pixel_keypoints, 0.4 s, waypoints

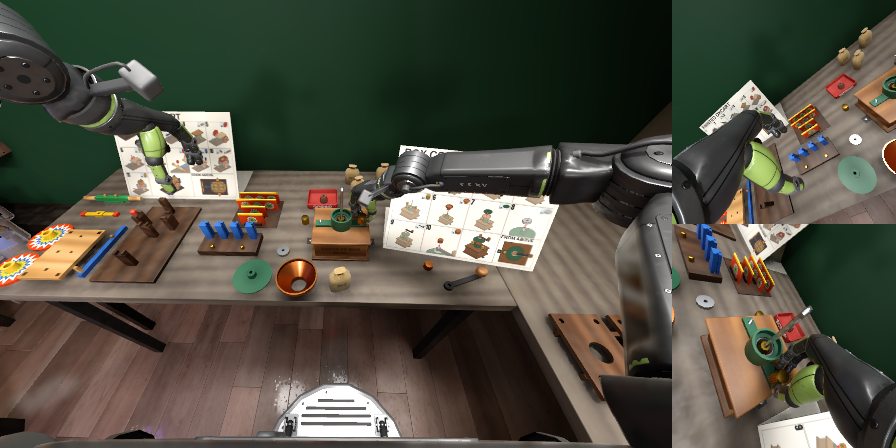R 75 -22 629, 1 68 73, -60 -58 55, 20, tips 15 29 125, 23 64 125, 6 64 125, -10 41 66, -21 39 59. L -286 -98 416, 0 68 73, -2 73 -68, 75, tips 15 -2 125, 24 -92 125, 7 -92 126, -10 -40 66, -21 -39 60. Base. Head 0 47. Camera 559, 0 -69 -73

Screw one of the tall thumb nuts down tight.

R529435502526492507525483496t501518495i499494498m501492497r500500497l500500497 L306316499332445494359399504t500500500m500499500r500500500l500500500 B500500500
